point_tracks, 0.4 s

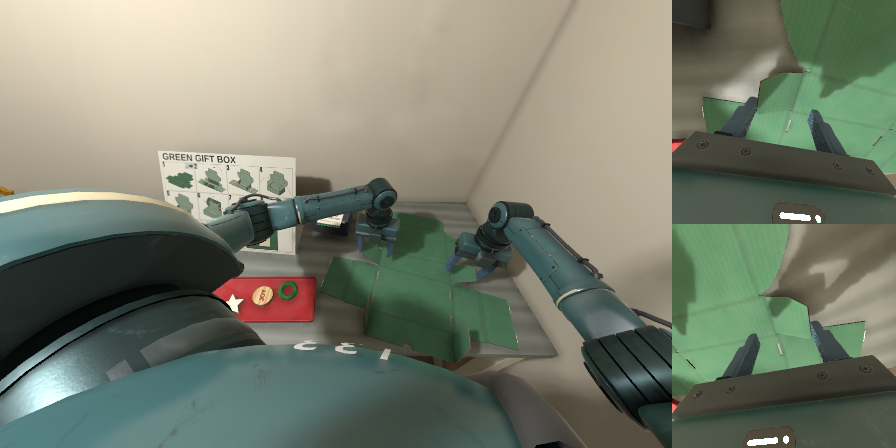R 358 130 623, -5 70 71, 95 25 -18, 72. L 117 78 677, 5 72 70, 96 16 -24, 72. Base. Head 36 45. Camera 1365, 0 -71 -71
0: (486.9, 242.1, 0.538)
1: (446.6, 264.9, 0.632)
2: (481.3, 274.4, 0.615)
10: (376.9, 220.0, 0.593)
11: (389.2, 251.8, 0.666)
12: (358.9, 246.0, 0.688)
base: (0.000, 0.000, 0.000)
head: (0.625, 0.787)

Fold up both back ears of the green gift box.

0: (480.2, 235.5, 0.531)
1: (440.2, 257.9, 0.619)
2: (459.5, 265.5, 0.617)
10: (385.5, 217.2, 0.576)
11: (398.8, 248.7, 0.643)
12: (379.4, 247.4, 0.663)
